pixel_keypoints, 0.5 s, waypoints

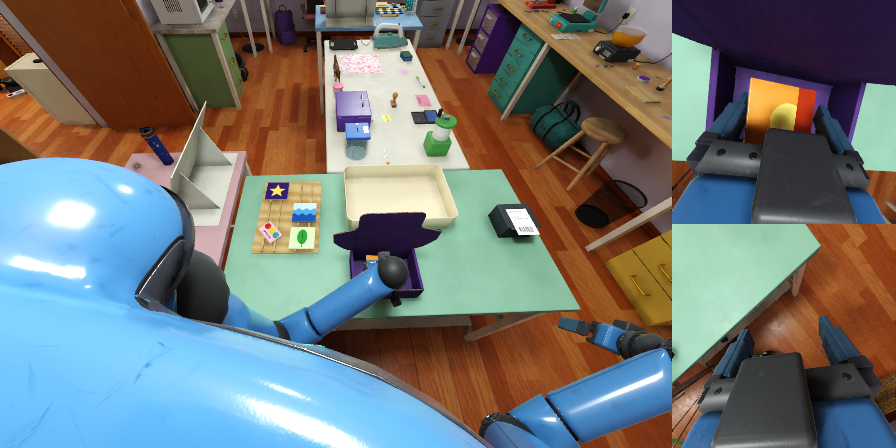R 620 270 617, 20 19 96, 88 39 -26, 94. L 146 135 810, 7 10 99, 100 -8 -6, 93. Base. Head 28 56. Camera 838, 0 -56 -83

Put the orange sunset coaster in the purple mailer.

R794682498 L550577557563564543534569553 B500500500 E499500
